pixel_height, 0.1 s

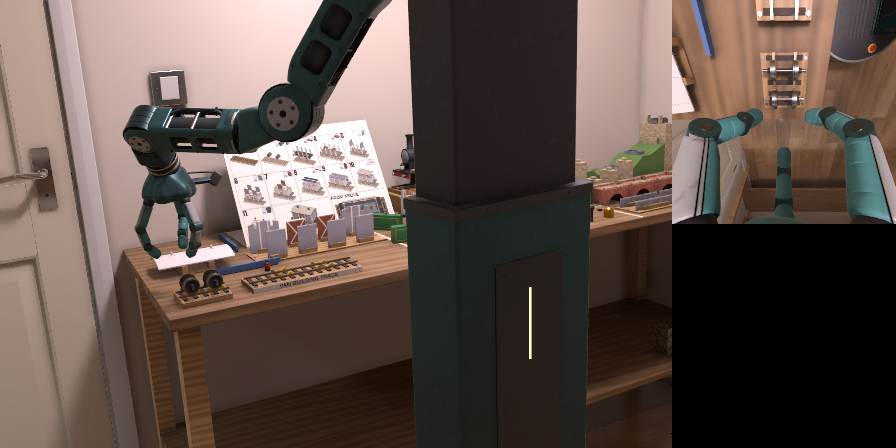R -325 325 1240, 0 100 0, -9 0 -100, 58, tips 0 -37 152, 32 18 153, -32 19 152. Base. Camera 436, -2 24 97, 100 7 0

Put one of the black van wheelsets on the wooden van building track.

R177258087500500500501t500500500i500501500m500500500
